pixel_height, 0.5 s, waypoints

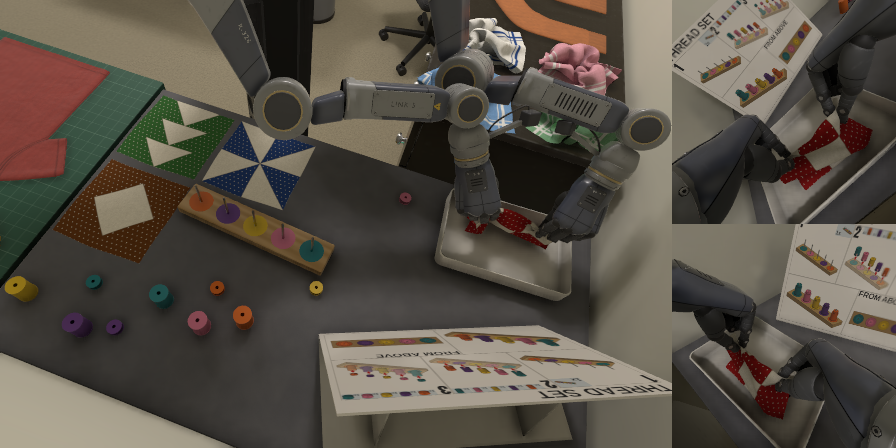R 366 668 416, 46 89 9, 1 10 -100, 0, tips 13 43 125, 20 53 126, 6 45 62, -11 44 55, -22 42 51. L 466 666 379, -4 100 5, 48 -3 87, 0, tips 15 -39 125, 17 -52 126, 6 -45 63, -10 -42 56, -22 -41 51. Base. Camera 740, 8 87 49, 100 -9 0

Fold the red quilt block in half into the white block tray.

R498198112492500500500t503520493i499481492m500500500r500500500l500500500 L554216112499500502500t504467483i507534481m500500500r500500500l501500500 B500500500
